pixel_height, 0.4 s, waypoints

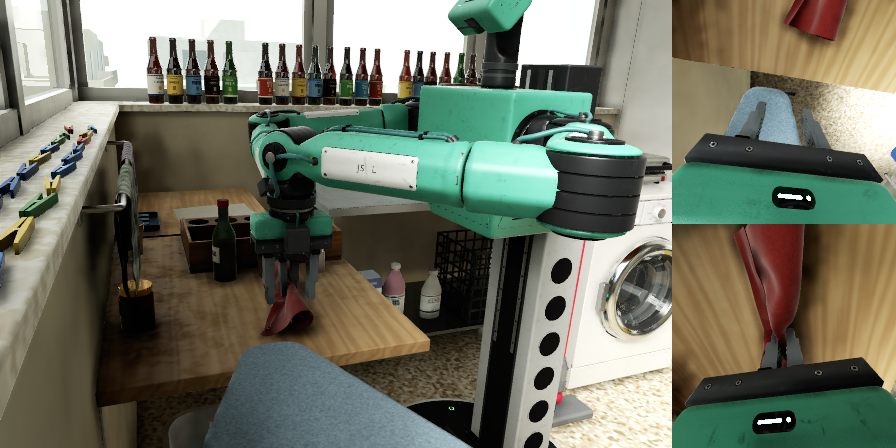R -81 417 954, 0 100 0, 95 0 32, 8. L -58 319 715, 0 100 0, 95 0 33, 51. Camera 450, 1 28 96, 100 -3 0

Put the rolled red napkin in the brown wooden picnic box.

R298248117500500500499 L289291131
